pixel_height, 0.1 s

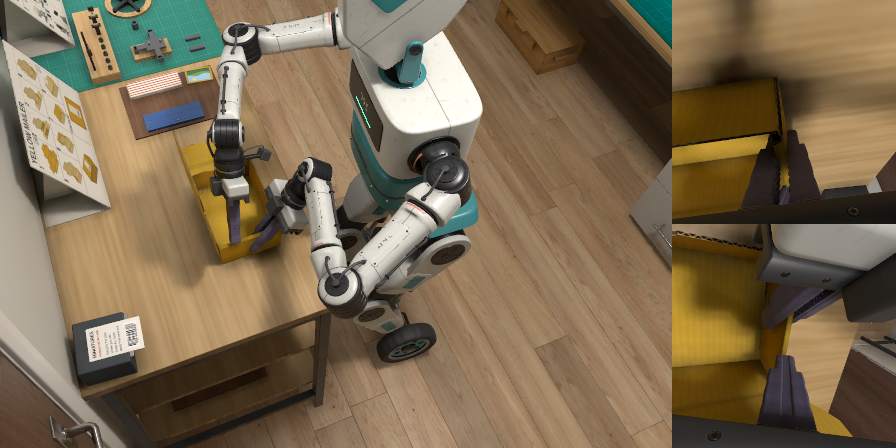R -175 1335 791, 2 88 -47, 37 -45 -81, 0. L -133 1383 804, -55 80 -24, 40 0 -92, 9. Base. Camera 1424, 4 85 53, 100 -5 0

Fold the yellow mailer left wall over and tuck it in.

R234239065505500500501 L254243041500500500507 B500500500
